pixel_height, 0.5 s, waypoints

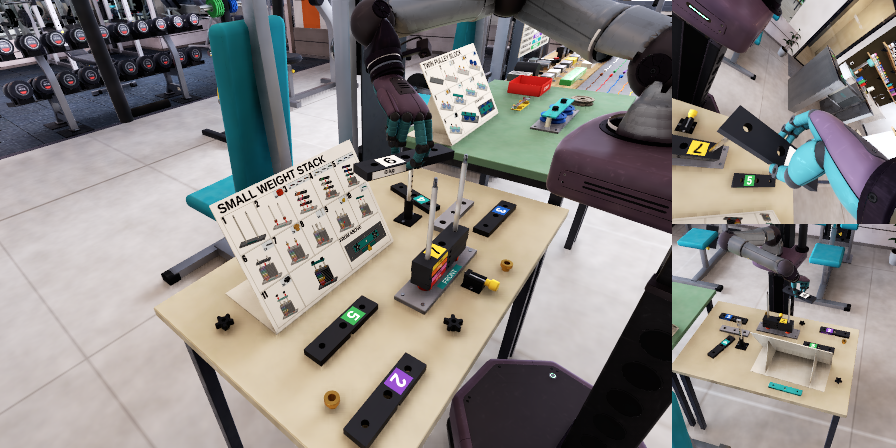R 109 288 636, -9 99 -8, 49 -3 -87, 40, tips 16 19 124, 24 74 125, 6 74 126, -10 43 56, -22 42 51. Base. Camera 640, -3 56 83, 100 5 0

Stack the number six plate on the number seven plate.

R451144339502461497485t502541484i498478494m500479492r500500500l500500500 B500500500
